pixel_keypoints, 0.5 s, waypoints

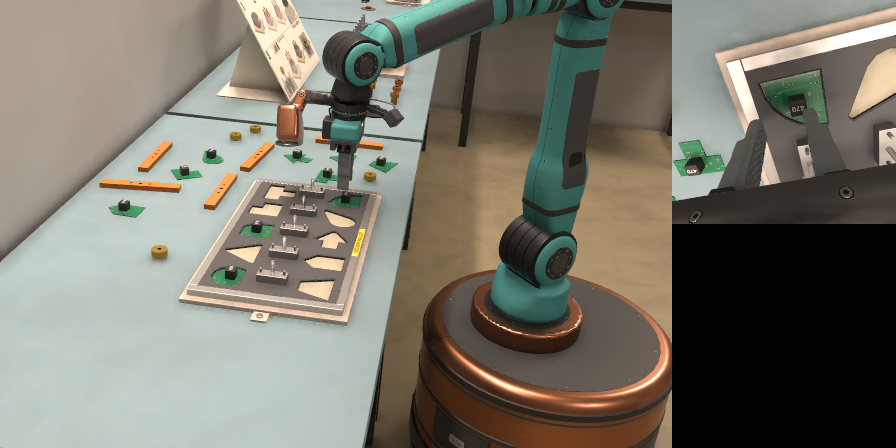R 17 -84 1503, -6 89 44, -16 43 -89, 34. Camera 647, 6 -89 -44

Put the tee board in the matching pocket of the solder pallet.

R496305573496385569490399572
